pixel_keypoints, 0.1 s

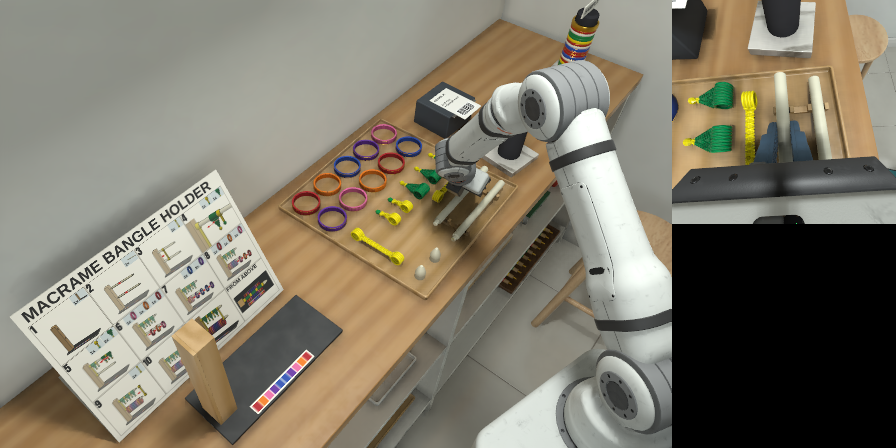R 318 -91 1360, 36 19 91, 78 48 -41, 15. Base. Camera 1015, 0 -65 -76

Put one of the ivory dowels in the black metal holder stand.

R624414491629433490635438494
